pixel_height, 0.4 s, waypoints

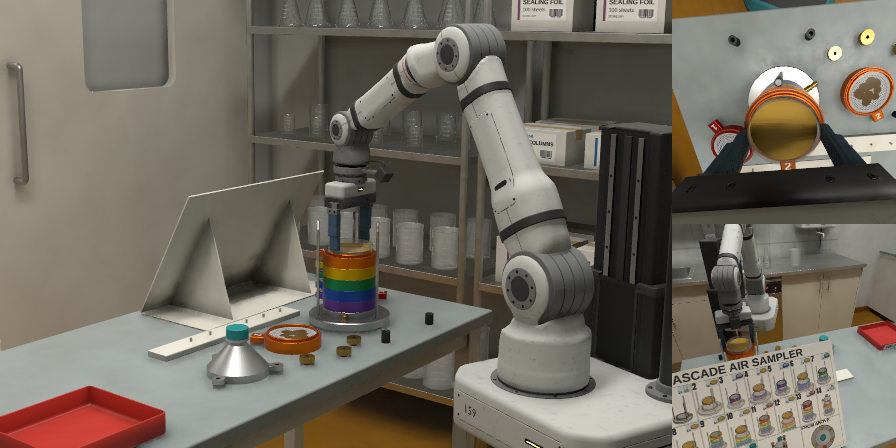R 30 453 2010, -1 100 0, -61 -1 -79, 87. Base. Camera 621, 0 20 98, 100 0 0

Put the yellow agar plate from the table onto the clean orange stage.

R349242163500500500496 B500500500
